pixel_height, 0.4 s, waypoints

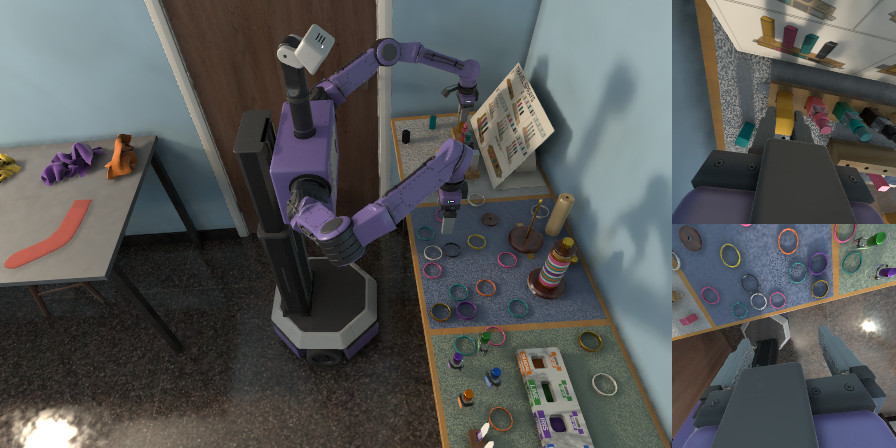R 217 948 802, 0 100 0, -5 0 -100, 94. L 416 1160 1500, 1 100 1, 3 1 -100, 25. Base. Camera 1263, -7 77 64, 100 9 0

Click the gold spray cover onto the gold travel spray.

R445214313500500500500 L462115101498501501513 B500500500
